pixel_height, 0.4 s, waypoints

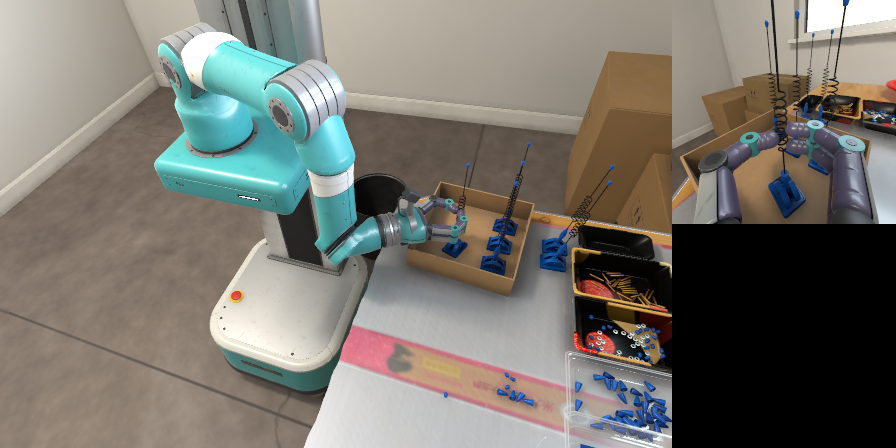R 175 559 535, 98 2 22, 22 0 -98, 6, tips 0 -12 108, 10 8 109, -10 8 110. Camera 659, -7 72 69, 100 10 0

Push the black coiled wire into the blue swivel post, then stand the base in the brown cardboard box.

R461213100500500500502t500498500i500501500m500501500
